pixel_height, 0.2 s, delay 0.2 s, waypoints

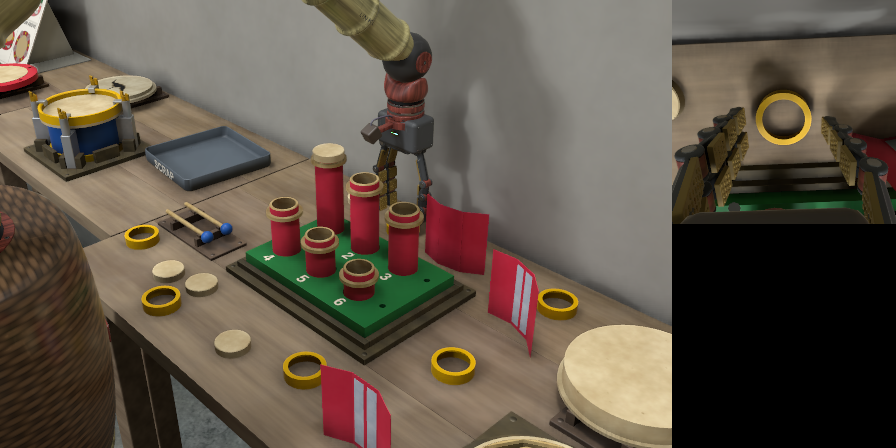R 107 678 1250, 0 100 0, 67 0 -74, 75. Base. Camera 732, -1 50 87, 100 2 0

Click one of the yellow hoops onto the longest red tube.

R402217028 B501500500
